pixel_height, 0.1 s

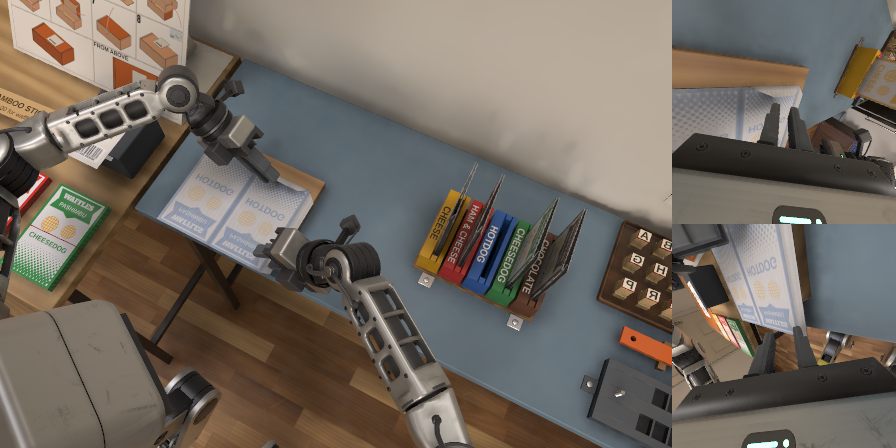R -113 847 322, -64 70 33, 62 72 -32, 26. L -121 844 475, 59 74 -31, 66 -67 -35, 13. Base. Camera 906, 0 91 41, 100 0 0

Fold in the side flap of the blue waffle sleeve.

R274265053501500502500 L253193055500500500500 B500500500
